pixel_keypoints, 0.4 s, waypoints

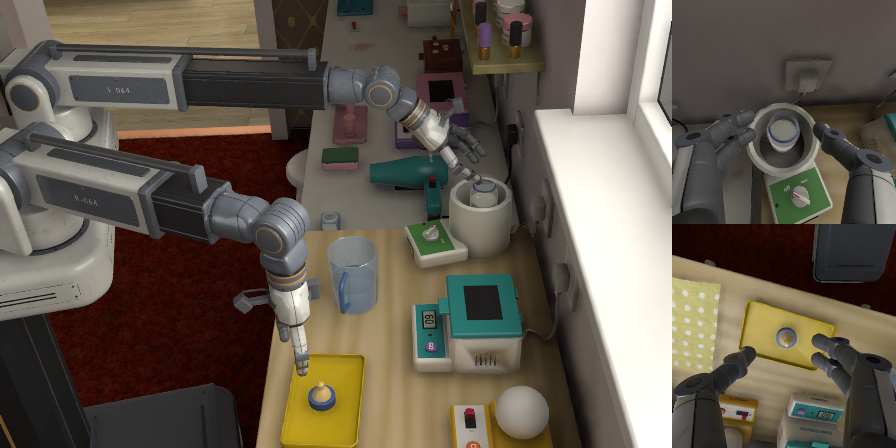R -63 198 1309, 6 79 61, -25 -58 78, 61, tips 0 -40 145, 12 38 147, -12 38 146. L 272 -114 1615, 76 58 29, -16 61 -78, 64, tips 0 41 145, 12 -40 147, -12 -39 147. Camera 1930, -7 -80 -60

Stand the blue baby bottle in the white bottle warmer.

R452601500465713499453657501t500500500i500500500m500500500 L563322488607397486609361490t500501500i500500500m500499500
